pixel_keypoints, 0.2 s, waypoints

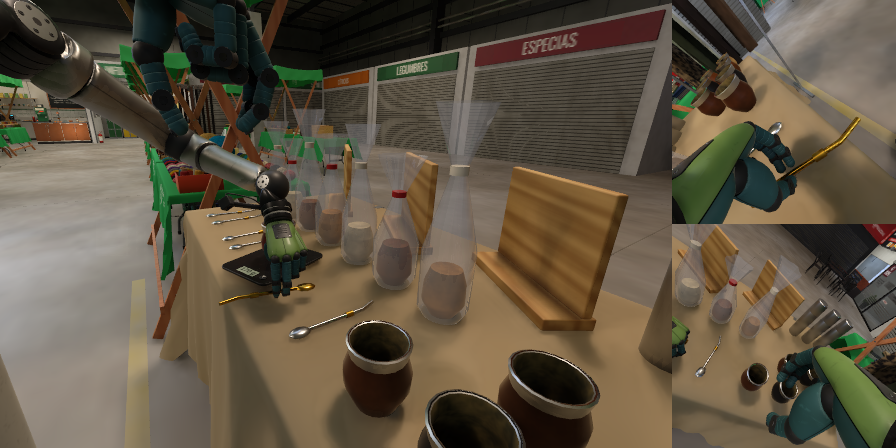R -110 -94 283, 3 94 35, 93 -15 33, 40, tips 15 19 124, 24 74 125, 6 75 125, -10 40 66, -21 39 59. L -117 133 660, -1 96 28, -37 -26 89, 9, tips 16 -35 123, 24 -59 124, 7 -59 124, -10 -40 58, -22 -40 53. Camera 371, 1 -95 -31

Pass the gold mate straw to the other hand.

R345127582339346579405339584t500501500i500500500m500500500r500500500l500500500 L440491512439576486442580498t501486495i499507498m499507497r500499498l500499499
